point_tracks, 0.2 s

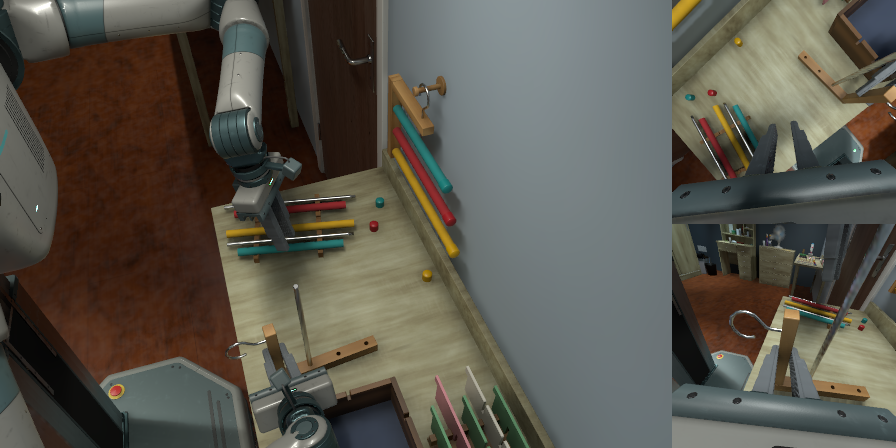R -110 237 1034, -30 -30 91, 93 -30 20, 19. L -99 27 1096, 23 67 71, -27 74 -61, 25. Base. Camera 1029, -6 -67 -74
0: (289.5, 391.0, 0.925)
1: (264.3, 357.1, 1.030)
2: (284.9, 349.6, 1.038)
10: (263.3, 193.3, 1.011)
11: (279.7, 246.0, 1.082)
12: (287.2, 228.4, 1.109)
base: (0.000, 0.000, 0.000)

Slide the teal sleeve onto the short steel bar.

0: (289.4, 390.9, 0.926)
1: (269.3, 355.4, 1.033)
2: (279.7, 351.5, 1.037)
10: (261.1, 195.7, 1.080)
11: (280.3, 244.3, 1.150)
12: (284.8, 227.5, 1.179)
